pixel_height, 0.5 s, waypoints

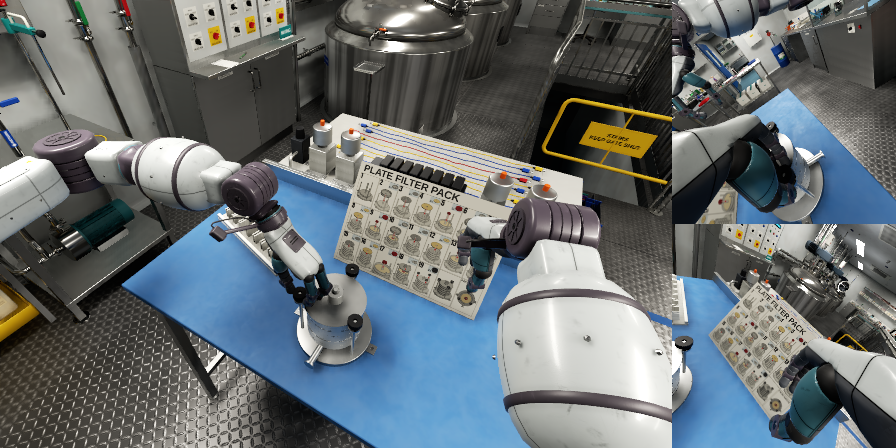R 283 522 430, 1 100 -1, 14 0 99, 46, tips 21 23 153, 30 90 154, 6 91 154. L -64 614 438, 0 100 0, -86 0 50, 28, tips 22 -34 154, 30 -83 155, 6 -83 154. Base. Camera 773, 2 68 73, 100 -2 0

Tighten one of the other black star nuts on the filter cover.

R470269251500500500501t500501500i500502500m500501500 L299291159500510500480t502479495i500515497m500509498 B500500500
